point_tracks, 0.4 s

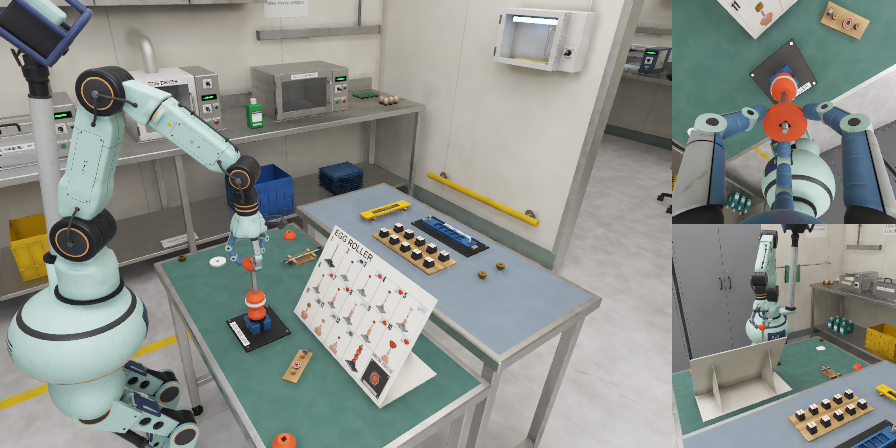R -227 99 1196, -1 88 48, -52 40 -75, 47, tips 0 -31 146, 28 16 146, -27 16 147. Base. Camera 902, 1 -88 -48
0: (247.1, 220.5, 1.139)
1: (259.0, 254.1, 1.221)
2: (242.4, 265.6, 1.171)
3: (0.000, -0.031, 0.146)
4: (0.028, 0.016, 0.146)
5: (-0.027, 0.016, 0.147)
base: (0.000, 0.000, 0.000)

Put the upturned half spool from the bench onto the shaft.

0: (248.6, 237.0, 1.162)
1: (258.8, 270.0, 1.239)
2: (246.3, 279.4, 1.200)
3: (0.000, -0.024, 0.144)
4: (0.019, 0.012, 0.143)
5: (-0.018, 0.010, 0.143)
